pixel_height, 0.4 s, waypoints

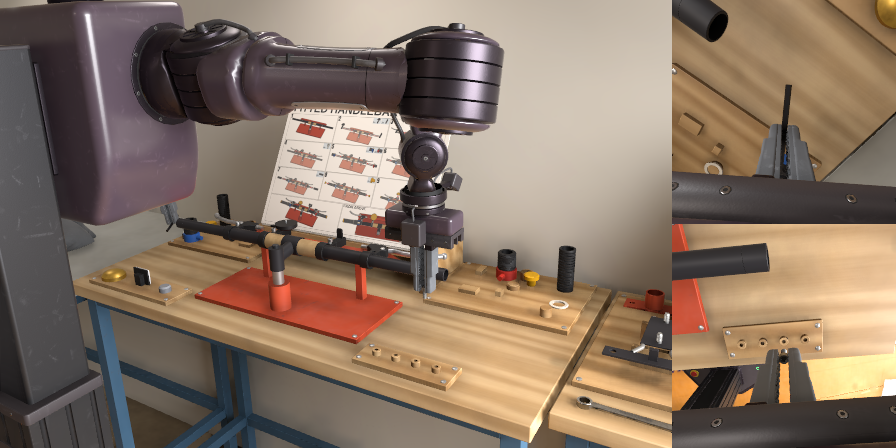R 117 412 909, 0 100 0, 83 0 -56, 8. L -418 451 1442, 15 99 0, -99 15 8, 5. Base. Camera 545, -2 32 95, 100 5 0

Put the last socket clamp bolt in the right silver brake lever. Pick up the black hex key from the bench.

R396243166499500500492 L171199138519569480495 B500500500
